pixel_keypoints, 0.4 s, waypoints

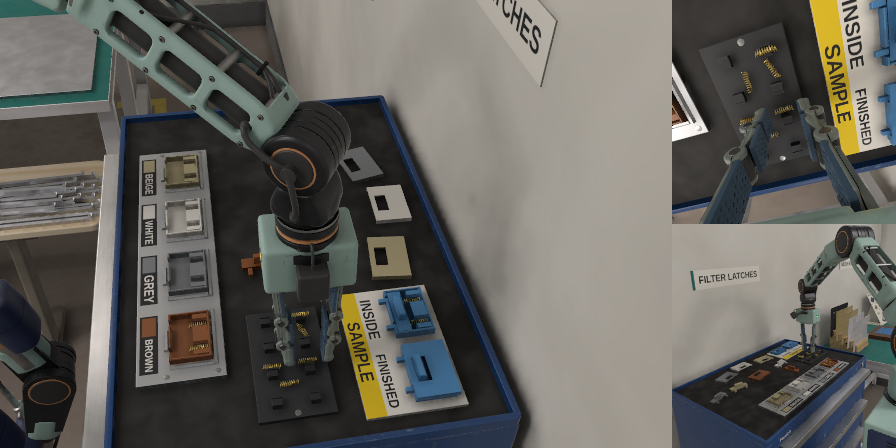R -33 140 851, -2 75 66, 99 -9 14, 32. Camera 716, 2 -74 -67

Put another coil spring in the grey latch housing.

R471580509
